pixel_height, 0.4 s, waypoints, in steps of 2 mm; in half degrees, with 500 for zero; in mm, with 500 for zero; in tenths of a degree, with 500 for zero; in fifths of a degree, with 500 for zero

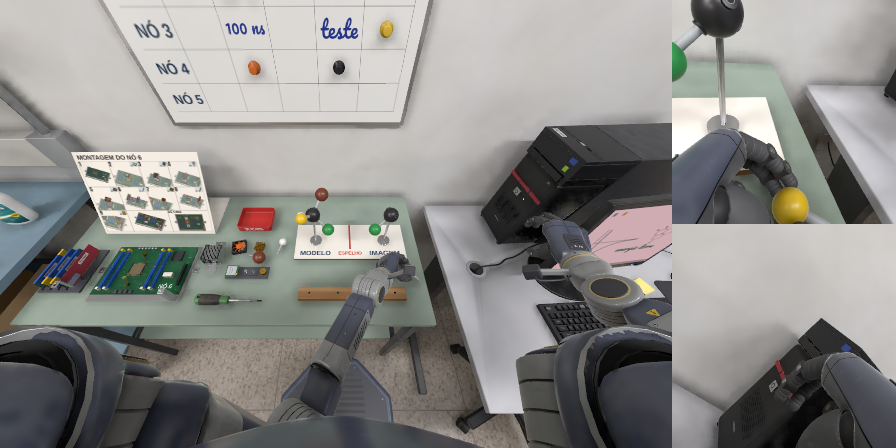R 514 490 327, 23 83 51, 14 -54 83, 53, tips 15 13 124, 24 81 125, 6 81 125, -10 41 66, -21 39 59. L 229 675 320, 70 71 2, 5 -3 -100, 27, tips 16 -25 124, 24 -67 125, 6 -68 125, -10 -40 61, -21 -41 55. Base. Head 0 53. Camera 1513, 0 80 61, 100 0 0

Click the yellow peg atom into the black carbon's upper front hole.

R532237512500500500499i500500500r500500499l500500500 L406266434500500500485t501486496i499508498m500508497r500500497l500499497 B500500500
